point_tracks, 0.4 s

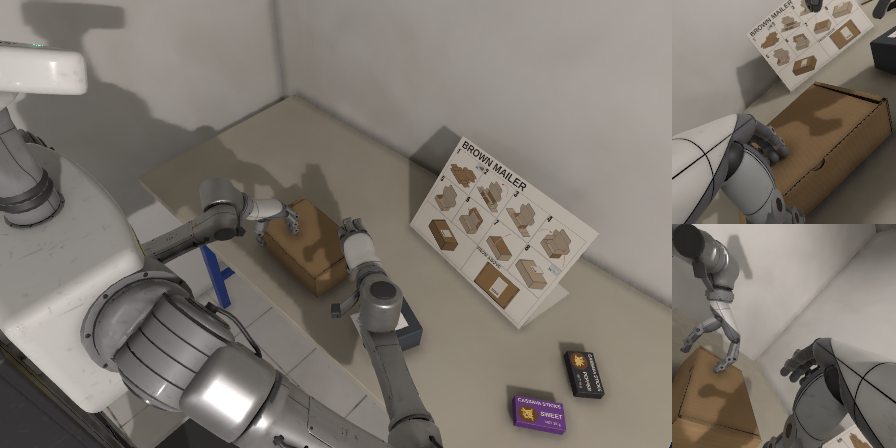R 32 62 1097, -4 5 100, -26 -96 4, 84, tips 10 1 134, 25 101 136, 6 101 135, -11 102 131. L -154 34 1266, 8 65 76, -86 43 -28, 69, tips 12 -8 134, 25 -93 135, 6 -94 135, -11 -94 132. Base. Camera 1890, -1 -68 -73
0: (353.0, 250.1, 0.977)
1: (354.9, 271.5, 1.095)
2: (343.1, 228.2, 1.099)
3: (0.010, 0.001, 0.134)
4: (0.025, 0.101, 0.136)
5: (0.006, 0.101, 0.135)
6: (-0.011, 0.102, 0.131)
10: (269.0, 205.3, 1.175)
11: (262.3, 243.0, 1.253)
12: (292.0, 228.3, 1.278)
13: (0.012, -0.008, 0.134)
14: (0.025, -0.093, 0.135)
15: (0.006, -0.094, 0.135)
16: (-0.011, -0.094, 0.132)
base: (0.000, 0.000, 0.000)

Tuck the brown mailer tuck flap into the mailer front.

0: (349.9, 256.5, 0.974)
1: (352.8, 275.3, 1.091)
2: (345.2, 234.7, 1.095)
3: (0.011, 0.008, 0.134)
4: (0.025, 0.097, 0.135)
5: (0.006, 0.095, 0.135)
6: (-0.011, 0.096, 0.131)
10: (269.2, 197.8, 1.161)
11: (263.0, 235.8, 1.240)
12: (290.9, 223.1, 1.263)
13: (0.013, -0.014, 0.134)
14: (0.025, -0.087, 0.135)
15: (0.006, -0.089, 0.136)
16: (-0.011, -0.088, 0.132)
